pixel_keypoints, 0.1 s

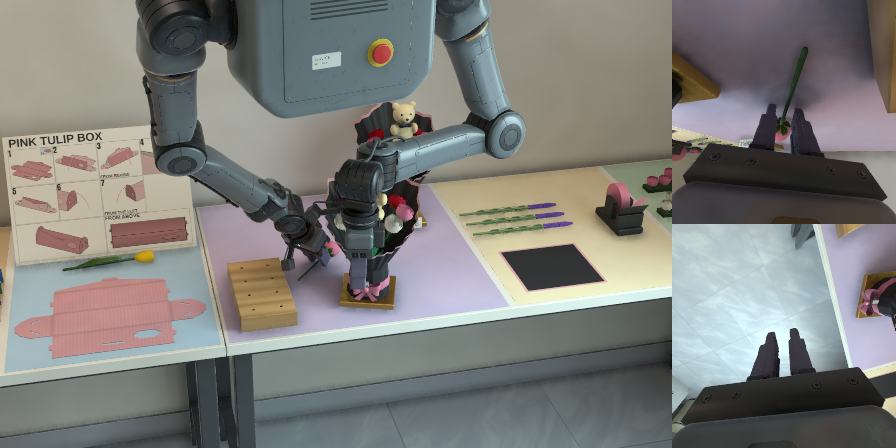R 42 103 1836, -1 87 50, 2 -50 87, 18. L -40 78 2281, 31 48 82, -83 -28 48, 23. Base. Camera 1227, 1 -87 -50

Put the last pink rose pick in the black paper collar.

R522498500 L465512500475544500490552500 B500500500
